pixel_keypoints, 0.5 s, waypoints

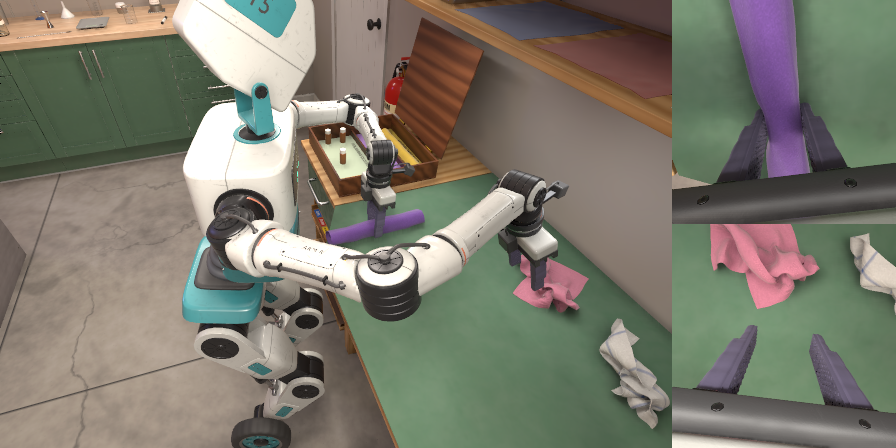R 409 103 869, 36 62 70, 32 62 -71, 63. L 115 12 1198, 0 75 66, 34 62 -71, 38. Base. Camera 812, -1 -75 -66

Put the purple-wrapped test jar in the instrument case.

R686521500675550500699591500 L540432477542490481535475476 B500500500
